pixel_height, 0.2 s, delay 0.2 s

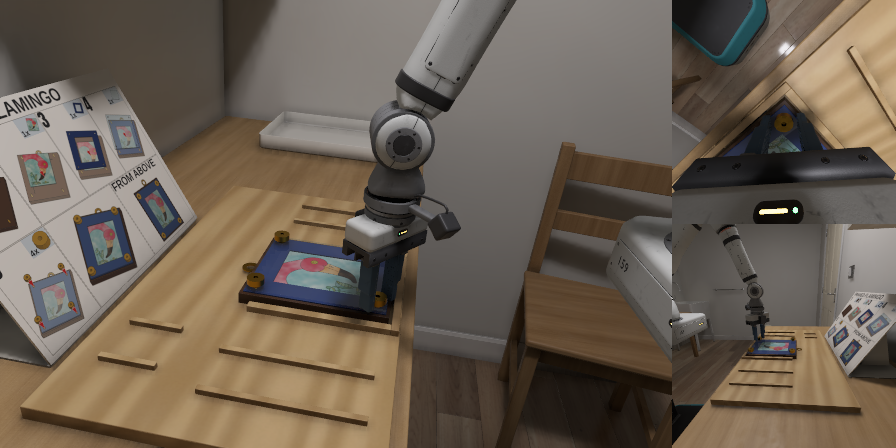R 87 389 586, -1 100 0, -73 0 -68, 34. Camera 444, 3 44 90, 100 -8 0

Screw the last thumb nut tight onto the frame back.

R377294055500435500500
